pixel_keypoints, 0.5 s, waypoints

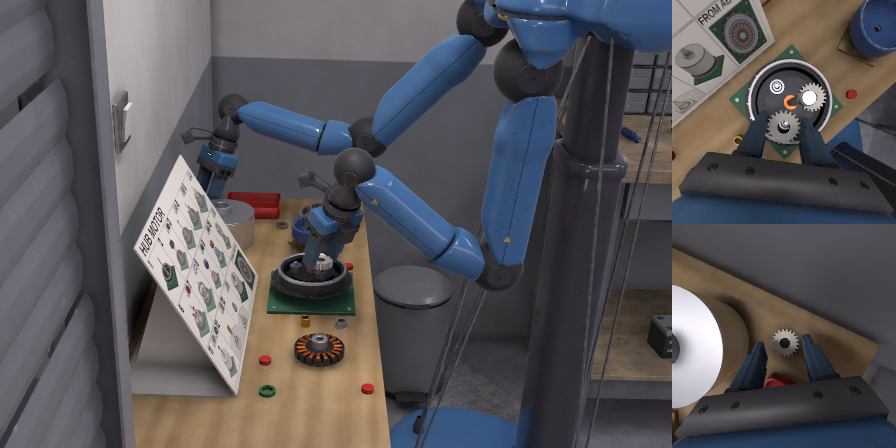R -309 -58 2049, -32 93 17, -59 -34 73, 50. L -29 64 1673, -28 72 63, 77 -23 60, 44. Base. Camera 838, 3 -91 -41

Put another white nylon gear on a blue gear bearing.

R382396500375476498359459502 L501481503496543501474554505 B500500500
